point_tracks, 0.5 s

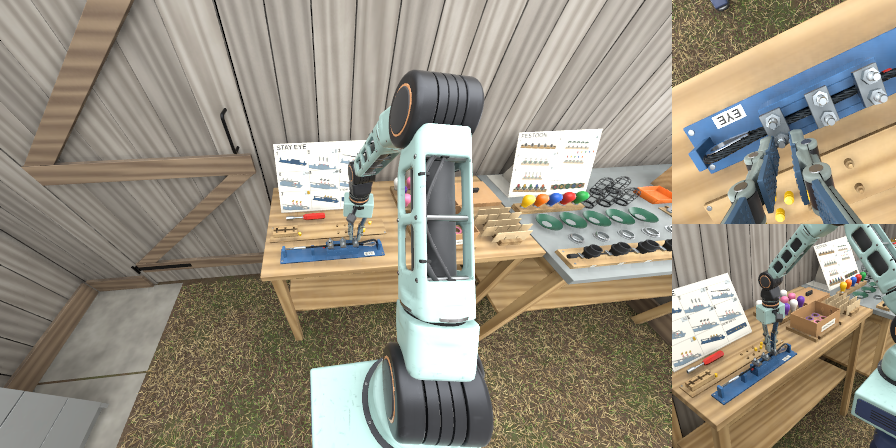R 73 41 850, 0 68 73, -100 -6 5, 15. Base. Camera 725, 0 -69 -73
0: (356.5, 211.0, 0.762)
1: (358.7, 234.0, 0.849)
2: (349.6, 233.5, 0.851)
base: (0.000, 0.000, 0.000)

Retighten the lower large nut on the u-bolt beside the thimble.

0: (355.2, 211.3, 0.761)
1: (354.8, 232.6, 0.853)
2: (351.2, 235.4, 0.844)
